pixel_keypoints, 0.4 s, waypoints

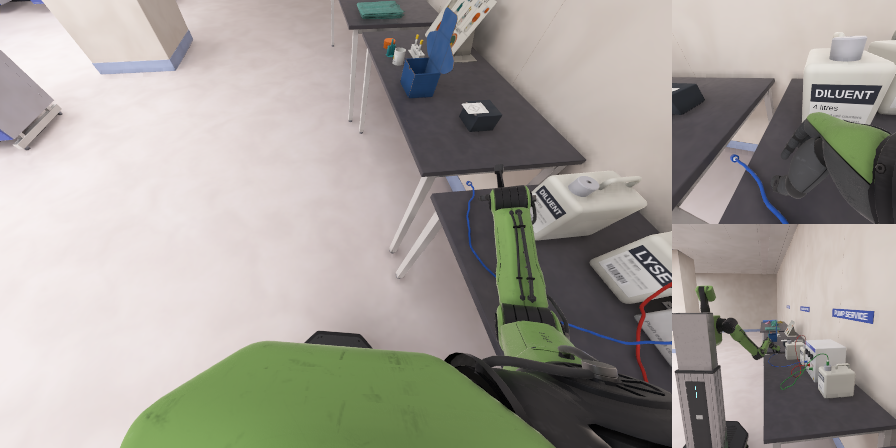R 500 -84 732, -8 -6 100, 100 -2 8, 16, tips 15 25 124, 15 68 125, 7 43 74, -10 40 66. Base. Head 4 58. Camera 627, 0 -53 -85

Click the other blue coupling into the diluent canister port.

R679438563642447551653446554t500501500i500501500m500500499r500500499
